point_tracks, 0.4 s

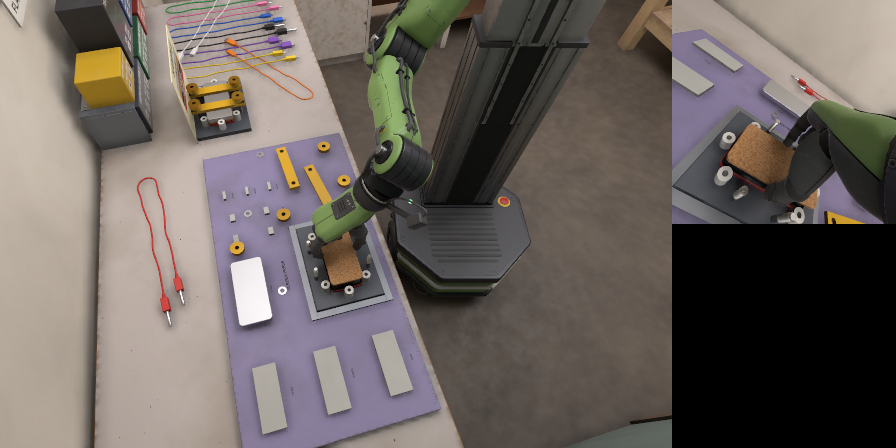R 2 48 748, 0 52 85, -96 23 -14, 37, tips 15 10 124, 15 79 125, 7 45 62, -11 43 56. Base. Camera 728, 1 -51 -86
0: (336.5, 213.7, 0.646)
1: (351.2, 245.2, 0.752)
2: (321.0, 252.6, 0.744)
3: (0.015, 0.010, 0.124)
4: (0.015, 0.079, 0.125)
5: (0.007, 0.045, 0.062)
6: (-0.011, 0.043, 0.056)
base: (0.000, 0.000, 0.000)

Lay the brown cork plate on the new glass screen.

0: (336.2, 215.9, 0.647)
1: (347.8, 247.8, 0.753)
2: (325.6, 253.4, 0.747)
3: (0.015, 0.019, 0.124)
4: (0.016, 0.071, 0.124)
5: (0.007, 0.044, 0.063)
base: (0.000, 0.000, 0.001)
